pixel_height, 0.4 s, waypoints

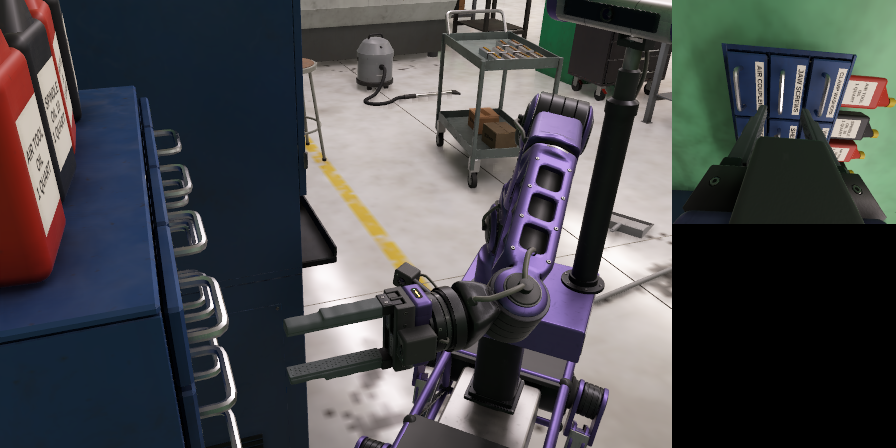R -41 405 480, -96 1 -29, -1 -100 1, 50. Camera 435, 0 48 88, 100 1 0

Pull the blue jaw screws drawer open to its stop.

R235371023500499501500
